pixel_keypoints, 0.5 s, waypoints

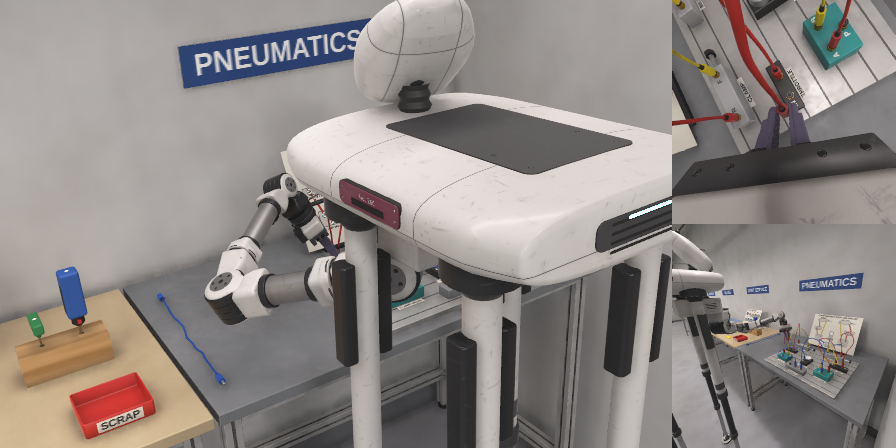R -5 70 1829, 58 69 44, 23 37 -90, 14. Base. Camera 892, -6 -92 -39

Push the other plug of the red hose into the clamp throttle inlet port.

R478514504511549501513554508
